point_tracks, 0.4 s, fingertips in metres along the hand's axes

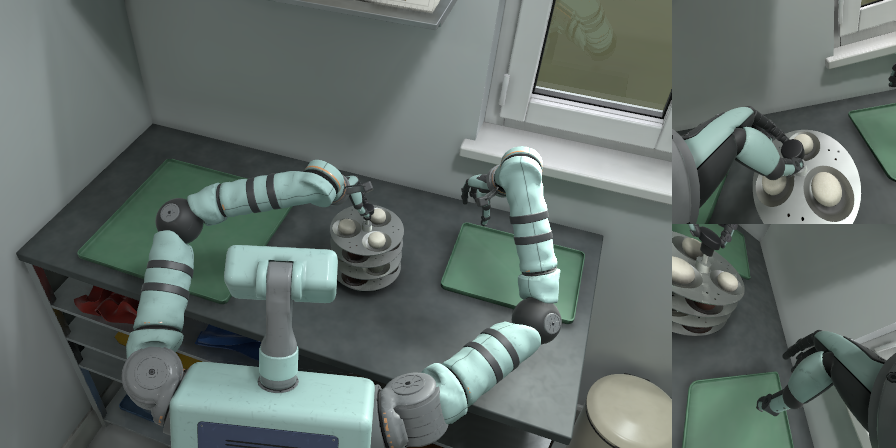R 300 -30 1434, 0 73 68, -39 -63 67, 42, tips 12 2 104, 13 76 105, 5 36 62. L 64 -35 1432, 48 64 60, 1 68 -73, 15, tips 13 -20 104, 13 -56 105, 5 -38 53. Base. Camera 1155, 0 -73 -68
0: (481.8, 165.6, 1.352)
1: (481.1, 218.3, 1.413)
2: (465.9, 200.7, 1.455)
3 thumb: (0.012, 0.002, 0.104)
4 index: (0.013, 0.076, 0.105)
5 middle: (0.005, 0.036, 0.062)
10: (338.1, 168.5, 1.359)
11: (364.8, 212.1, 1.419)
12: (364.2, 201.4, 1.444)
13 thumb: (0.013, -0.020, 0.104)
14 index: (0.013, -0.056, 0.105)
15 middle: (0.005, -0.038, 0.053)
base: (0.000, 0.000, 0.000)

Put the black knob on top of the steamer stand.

0: (481.6, 165.5, 1.352)
1: (481.1, 218.2, 1.413)
2: (465.8, 200.6, 1.455)
10: (338.1, 174.1, 1.368)
11: (364.6, 214.8, 1.434)
12: (364.3, 208.6, 1.448)
13 thumb: (0.012, -0.031, 0.102)
14 index: (0.014, -0.046, 0.103)
15 middle: (0.005, -0.037, 0.054)
